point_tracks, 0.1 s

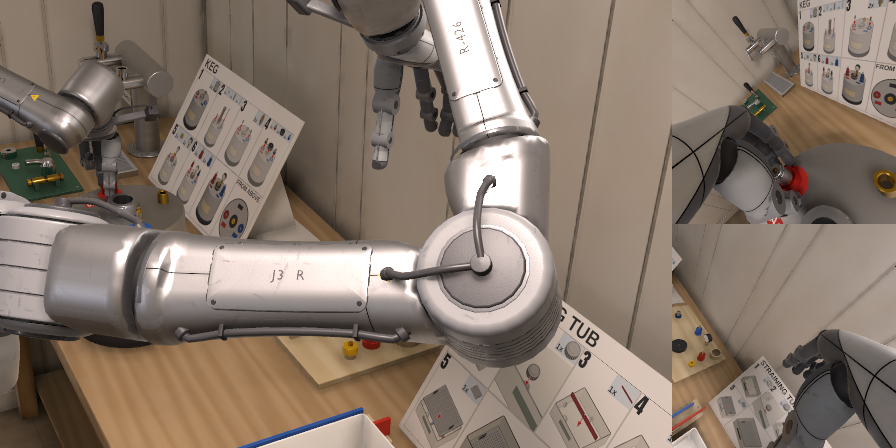R 78 -94 1105, -3 88 47, 62 -36 70, 104, tips 9 -10 133, 25 112 135, 7 113 135, -11 113 131. L -380 -67 1689, -1 88 47, 29 45 -84, 29, tips 15 -28 134, 25 -74 135, 7 -73 135, -11 -44 71. Base. Camera 980, 3 -88 -48
0: (413.8, 31.1, 1.048)
1: (373.0, 154.8, 1.061)
2: (437.2, 121.1, 1.148)
3: (0.009, -0.010, 0.133)
4: (0.025, 0.112, 0.135)
5: (0.007, 0.113, 0.135)
6: (-0.011, 0.113, 0.131)
10: (101.1, 116.5, 1.632)
11: (109.4, 189.5, 1.668)
12: (106.4, 177.2, 1.709)
13: (0.015, -0.028, 0.134)
14: (0.025, -0.074, 0.135)
15: (0.007, -0.073, 0.135)
16: (-0.011, -0.044, 0.071)
base: (0.000, 0.000, 0.000)

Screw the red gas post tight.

0: (414.0, 31.3, 1.047)
1: (373.2, 155.0, 1.061)
2: (437.4, 121.3, 1.148)
10: (102.8, 116.9, 1.630)
11: (111.9, 189.6, 1.668)
12: (105.3, 177.3, 1.707)
13: (0.015, -0.028, 0.135)
14: (0.026, -0.073, 0.135)
